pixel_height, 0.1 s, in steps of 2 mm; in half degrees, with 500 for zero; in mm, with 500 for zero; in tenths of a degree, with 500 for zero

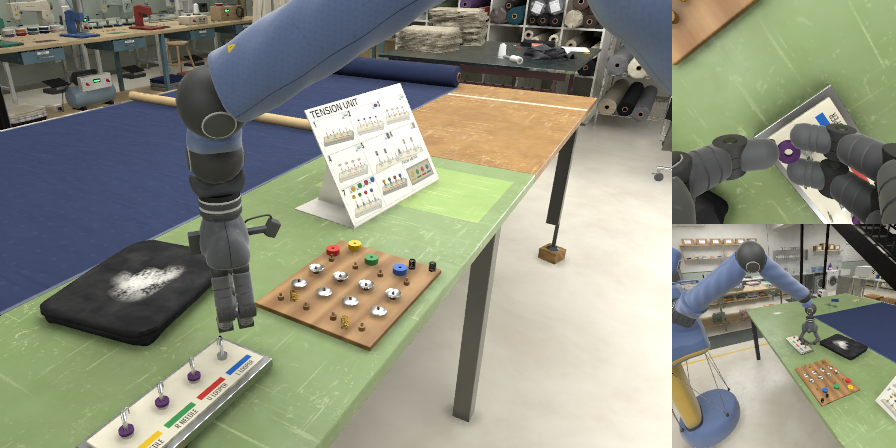R -162 497 707, 0 100 0, 34 0 -94, 7, tips 0 -15 158, 15 14 160, -15 13 160. Base. Camera 1422, 0 43 90, 100 0 0

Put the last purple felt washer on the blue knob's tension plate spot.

R222325462500462500493t500502499i500497498m500499499 B500500500
